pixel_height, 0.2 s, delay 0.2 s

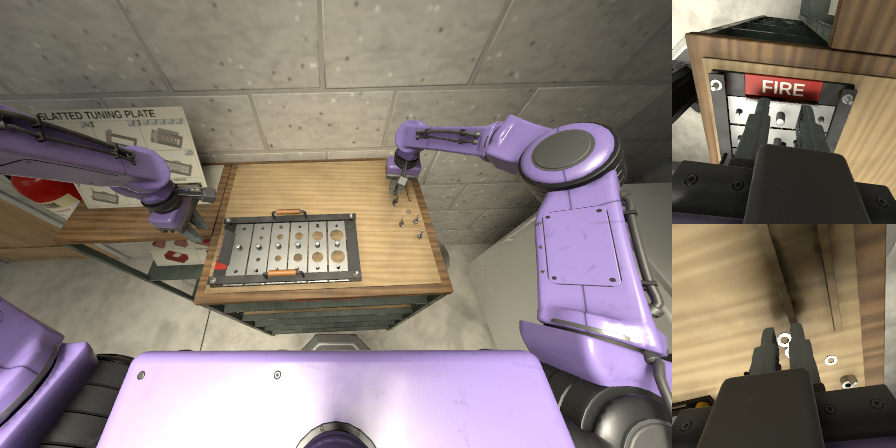R 201 581 503, 0 100 1, 100 0 -8, 14. L -355 500 289, 0 100 -1, 4 1 100, 28. Base. Head 0 58. Camera 630, 0 85 53, 100 0 0

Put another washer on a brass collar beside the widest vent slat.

R374194078500483500496 L197231130 B500500500
